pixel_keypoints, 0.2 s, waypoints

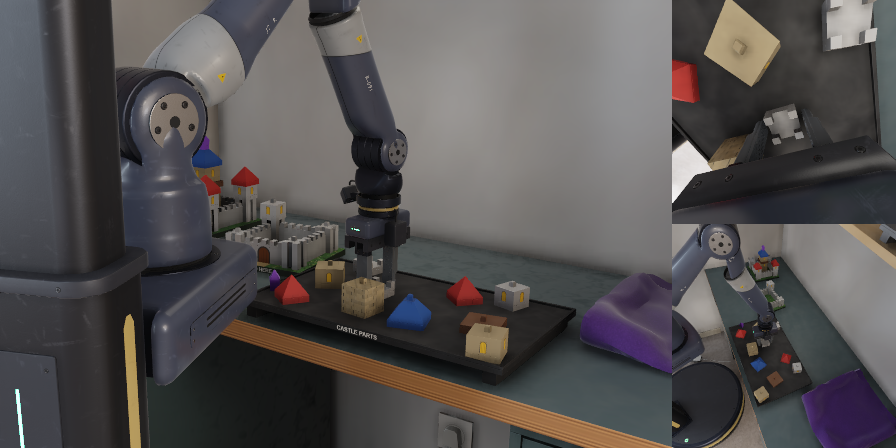R 66 100 1317, 0 97 25, 65 -19 74, 52. Base. Camera 1202, 1 -97 -25

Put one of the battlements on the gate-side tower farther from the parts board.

R541484500534594511546587489 B500500500
